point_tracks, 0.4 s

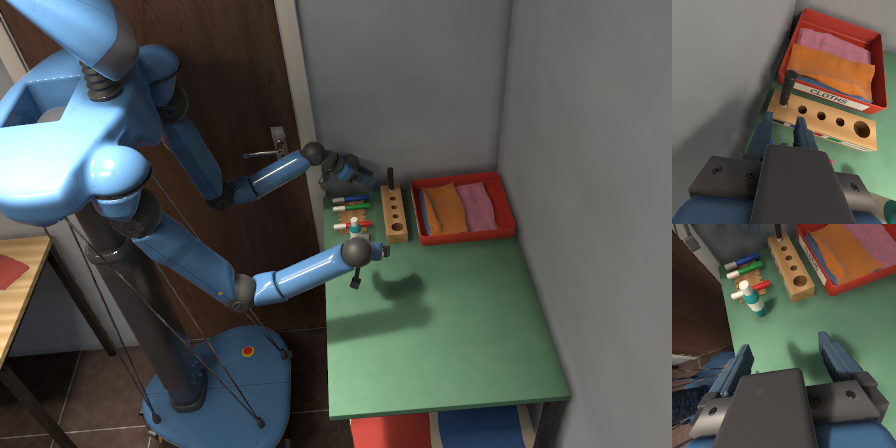R 94 73 1771, 19 1 98, 98 3 -19, 94. L 112 -152 2050, 81 30 50, 19 67 -72, 32. Base. Camera 2217, -11 -71 -69
0: (362.0, 250.1, 1.653)
1: (348.3, 247.9, 1.781)
2: (388.0, 249.5, 1.760)
10: (339.6, 164.3, 1.990)
11: (370.9, 181.9, 2.032)
12: (367.3, 172.2, 2.069)
base: (0.000, 0.000, 0.000)

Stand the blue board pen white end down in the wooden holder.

0: (362.0, 250.1, 1.653)
1: (348.3, 247.8, 1.781)
2: (388.0, 249.4, 1.760)
10: (342.3, 157.4, 1.981)
11: (366.4, 182.7, 2.033)
12: (363.6, 172.9, 2.071)
